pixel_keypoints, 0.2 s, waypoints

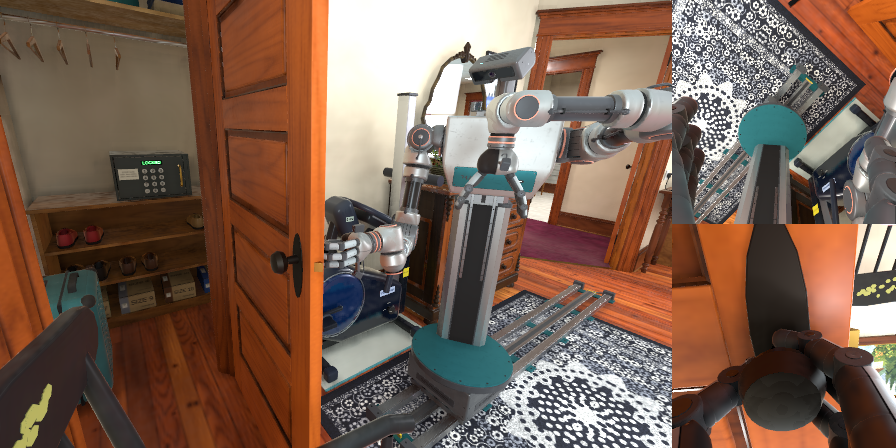R -38 73 785, -83 14 -55, 56 25 -79, 19, tips 0 -24 142, 23 1 144, 0 13 145, -23 -2 142. L 395 -44 811, -3 96 28, -94 -13 33, 126, tips 0 76 145, 23 -74 147, 0 -74 147, -23 -74 147. Base. Camera 1206, 3 -96 -29

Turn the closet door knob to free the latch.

R529527520490538512495542527t500525489i500491496m500478490r500494497 L660402500 B500500500
